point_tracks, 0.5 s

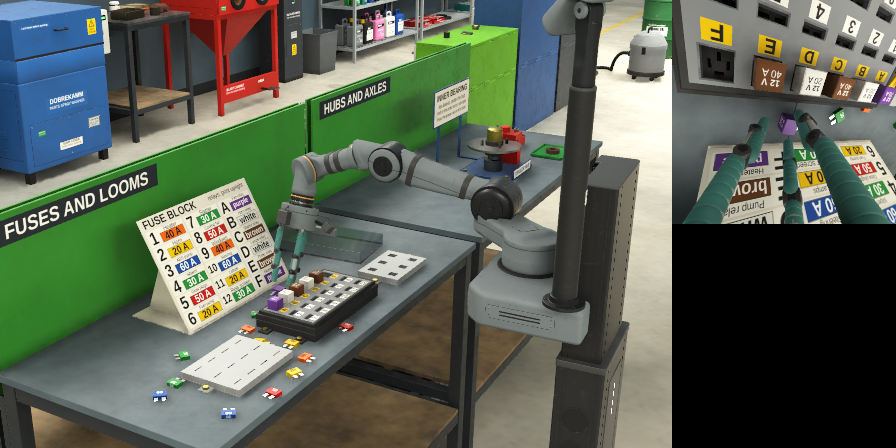R -133 145 2512, -21 98 7, 40 14 -91, 45. Base. Camera 1875, 0 -94 -35
0: (293.8, 233.5, 2.504)
1: (280.5, 275.3, 2.542)
2: (289.0, 280.1, 2.483)
base: (0.000, 0.000, 0.000)

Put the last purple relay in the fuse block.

0: (293.3, 240.8, 2.513)
1: (282.2, 283.6, 2.533)
2: (285.4, 285.6, 2.510)
